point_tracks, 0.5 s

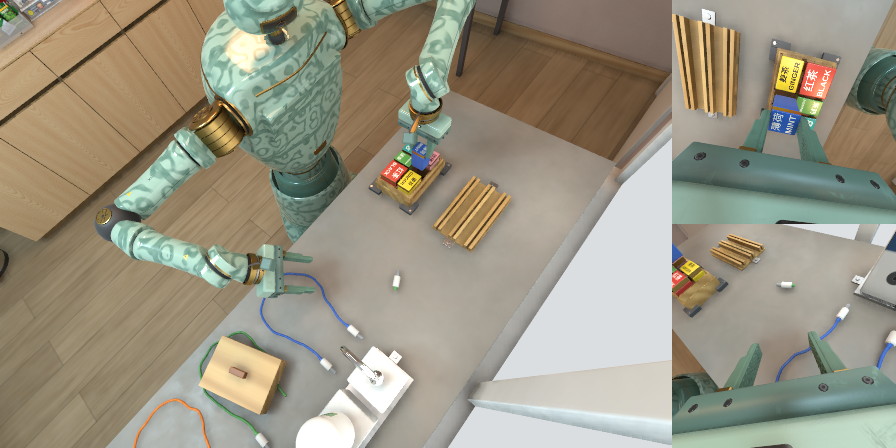R -67 121 823, 85 16 50, 11 88 -46, 66. L 214 -190 861, 16 43 89, -74 -54 40, 37. Base. Camera 870, -17 -43 -89
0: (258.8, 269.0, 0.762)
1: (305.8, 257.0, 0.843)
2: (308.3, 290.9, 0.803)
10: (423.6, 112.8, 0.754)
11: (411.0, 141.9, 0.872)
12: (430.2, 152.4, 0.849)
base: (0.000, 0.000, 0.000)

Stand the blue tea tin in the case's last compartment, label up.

0: (219.8, 307.9, 0.741)
1: (275.1, 300.1, 0.810)
2: (267.9, 337.8, 0.774)
10: (423.9, 112.3, 0.753)
11: (412.4, 142.2, 0.870)
12: (429.3, 151.4, 0.850)
